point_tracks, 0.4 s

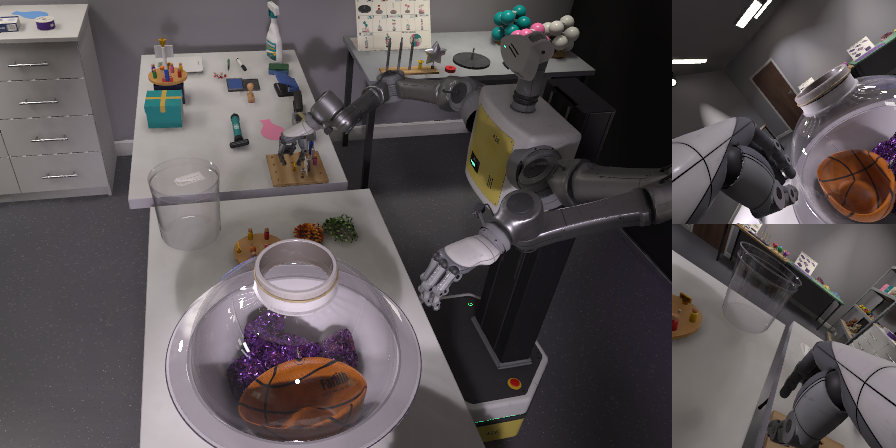R -149 -208 1992, -10 79 60, -99 -1 -15, 17, tips 15 27 135, 16 74 135, 7 47 80, -11 44 71. L 184 138 1142, -40 84 37, 74 5 67, 8, tips 17 -38 134, 25 -62 136, 7 -63 135, -12 -64 131. Base. Camera 1204, 5 -78 -62
0: (292.7, 129.0, 1.920)
1: (296.2, 161.0, 1.995)
2: (285.0, 160.7, 1.989)
3: (0.015, 0.027, 0.135)
4: (0.016, 0.074, 0.135)
5: (0.007, 0.047, 0.080)
6: (-0.011, 0.044, 0.071)
10: (460.4, 243.4, 1.098)
11: (435.3, 294.8, 1.152)
12: (426.1, 295.2, 1.133)
13: (0.017, -0.038, 0.134)
14: (0.025, -0.062, 0.136)
15: (0.007, -0.063, 0.135)
16: (-0.012, -0.064, 0.131)
base: (0.000, 0.000, 0.000)

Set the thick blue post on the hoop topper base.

0: (300.9, 114.7, 1.994)
1: (304.1, 146.3, 2.067)
2: (293.4, 145.0, 2.067)
10: (460.2, 243.1, 1.098)
11: (435.2, 294.7, 1.152)
12: (426.0, 295.0, 1.133)
13: (0.016, -0.038, 0.134)
14: (0.025, -0.063, 0.136)
